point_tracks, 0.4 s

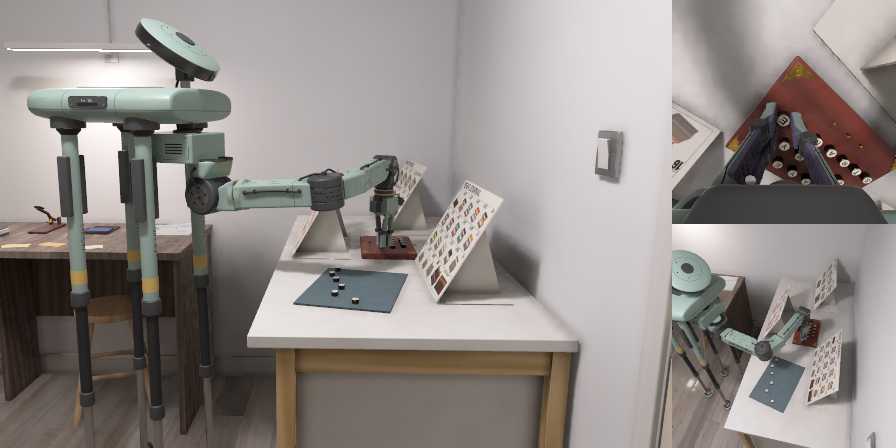R 152 56 1897, -1 98 19, -63 -16 76, 16. Base. Camera 462, 1 -98 -19
0: (382.6, 203.7, 1.874)
1: (385.4, 241.0, 1.883)
2: (377.8, 239.0, 1.911)
base: (0.000, 0.000, 0.000)

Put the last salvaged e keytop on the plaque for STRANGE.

0: (382.6, 206.5, 1.876)
1: (387.0, 244.1, 1.879)
2: (376.2, 241.3, 1.918)
